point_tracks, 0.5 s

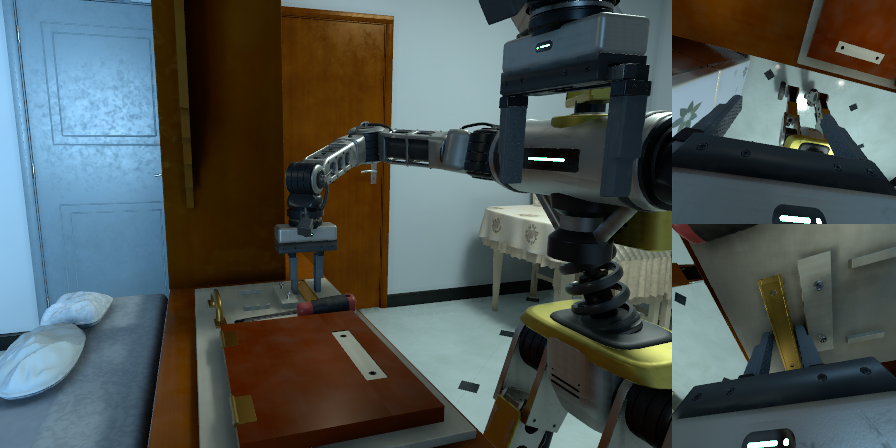R -58 121 894, 0 98 18, -96 5 -28, 34. L 194 -43 406, 0 98 18, -30 -17 94, 110. Base. Camera 298, 0 -98 -17
0: (304.5, 224.3, 0.873)
1: (318.5, 284.1, 0.902)
2: (291.5, 286.5, 0.887)
10: (567.8, 30.4, 0.385)
11: (507.1, 170.1, 0.467)
12: (620.6, 180.5, 0.346)
base: (0.000, 0.000, 0.000)

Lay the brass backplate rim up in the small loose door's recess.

0: (304.5, 223.3, 0.873)
1: (310.1, 283.9, 0.897)
2: (300.1, 284.7, 0.891)
10: (568.1, 30.1, 0.385)
11: (507.2, 169.8, 0.467)
12: (620.9, 180.2, 0.345)
